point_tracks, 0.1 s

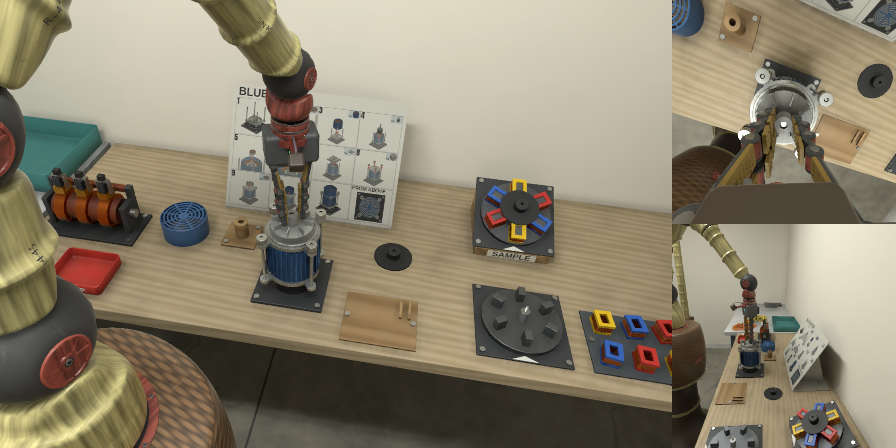R -84 -27 950, -4 74 67, 97 -12 20, 21. Base. Camera 1614, 4 -75 -66
0: (290.0, 156.7, 0.869)
1: (280.4, 210.2, 0.946)
2: (301.8, 207.7, 0.954)
base: (0.000, 0.000, 0.000)

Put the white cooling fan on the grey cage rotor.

0: (289.4, 164.0, 0.877)
1: (282.6, 216.3, 0.954)
2: (298.7, 214.4, 0.961)
